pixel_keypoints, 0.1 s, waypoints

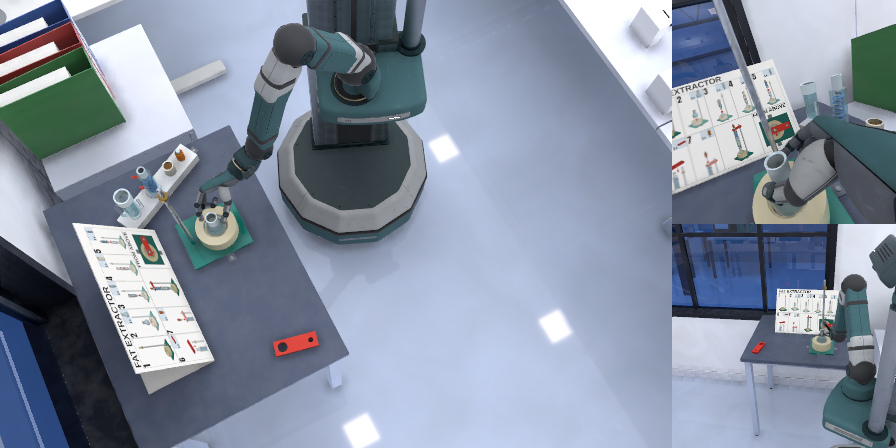R -338 -17 1970, -9 97 24, -99 -11 5, 28, tips 15 17 124, 15 76 125, 7 44 69. Base. Camera 1959, -1 -33 -94

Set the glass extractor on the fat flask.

R378425500384491500369488500t500500500i500501500m500500504 B500500500
